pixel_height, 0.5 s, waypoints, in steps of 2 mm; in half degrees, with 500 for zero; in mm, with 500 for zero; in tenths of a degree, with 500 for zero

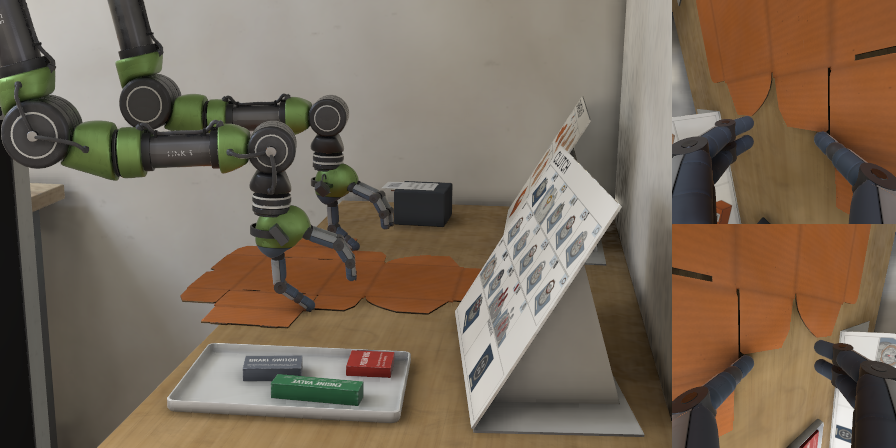R -16 446 1471, 62 79 0, 79 -62 -1, 66, tips 0 -42 146, 12 41 146, -12 41 146. L 61 446 1824, 56 79 -25, -71 62 33, 66, tips 0 42 146, 12 -41 147, -12 -41 147. Base. Camera 1367, 0 23 97, 100 1 0

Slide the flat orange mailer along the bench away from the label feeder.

R320270470495488496501t500499499i500500500m500500500 L372219473492517498547t500530497i500483500m500483500 B500500500
